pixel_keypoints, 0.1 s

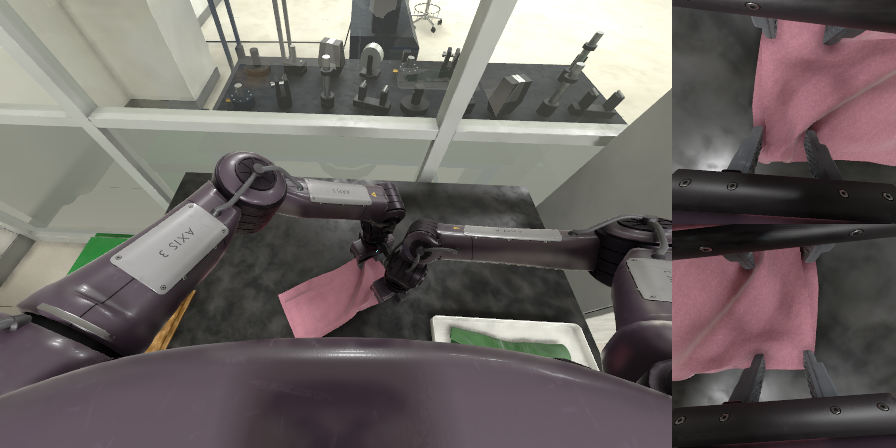R 143 194 713, -3 49 87, 89 -39 25, 42. L 97 112 766, -1 56 83, -88 39 -27, 46. Base. Head 0 58. Camera 1527, 0 -53 -85

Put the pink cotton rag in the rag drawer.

R558583506540610506558595505 L536525502 B500500500
